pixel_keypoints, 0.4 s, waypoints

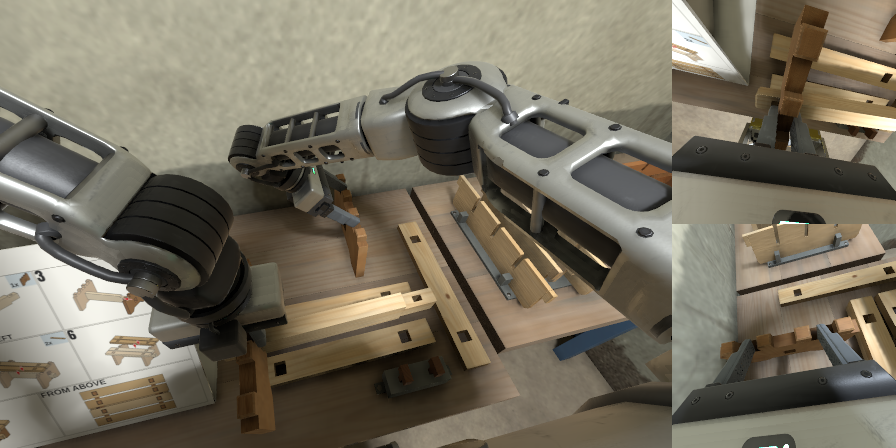R 19 -42 569, 70 33 64, 22 74 -63, 88. L -107 140 352, 0 64 77, 97 -17 14, 18. Base. Head -12 50. Camera 535, 0 -64 -77

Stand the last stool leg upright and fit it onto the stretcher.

R462407456501427469518481459 L380602496420666494403671501 B500500500
